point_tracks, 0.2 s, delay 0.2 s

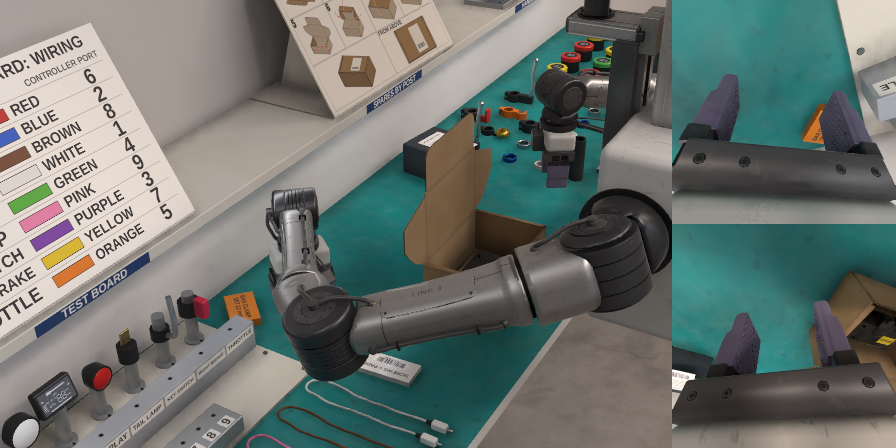R 429 -99 1839, 5 86 51, -4 51 -86, 54. L -57 127 1632, 6 86 50, -96 20 -22, 78. Base. Camera 1816, -5 -86 -51
0: (557.6, 116.7, 1.779)
1: (550.3, 164.2, 1.871)
2: (556.3, 181.6, 1.808)
10: (296.7, 236.9, 1.571)
11: (274.9, 301.7, 1.621)
12: (329.3, 289.7, 1.643)
base: (0.000, 0.000, 0.000)

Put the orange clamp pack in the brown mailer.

0: (557.5, 116.8, 1.779)
1: (550.2, 164.3, 1.871)
2: (556.2, 181.6, 1.808)
10: (250.7, 231.7, 1.627)
11: (230.4, 294.3, 1.677)
12: (283.6, 283.0, 1.699)
